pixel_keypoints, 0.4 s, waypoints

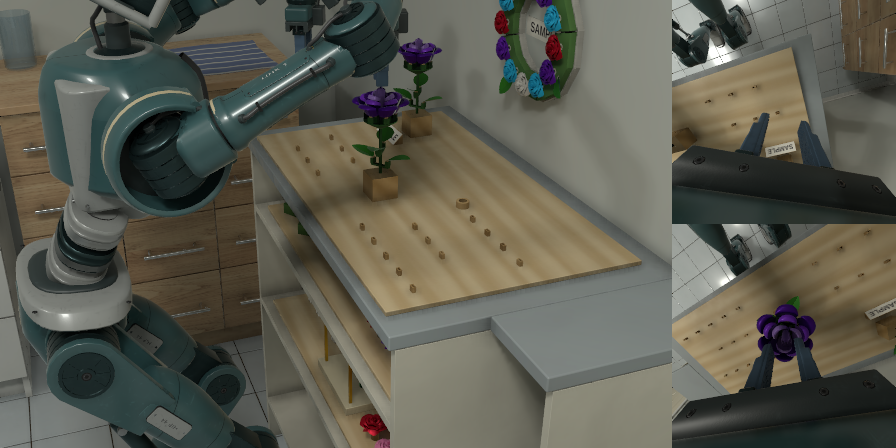R 78 -258 1560, 2 89 45, -7 -45 89, 30. L -66 -340 1861, 2 89 45, 19 -44 88, 41. Base. Camera 713, -2 -89 -45

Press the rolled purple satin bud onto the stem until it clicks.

R548155435550276427545255447 L464168500471249500464261500 B500499500
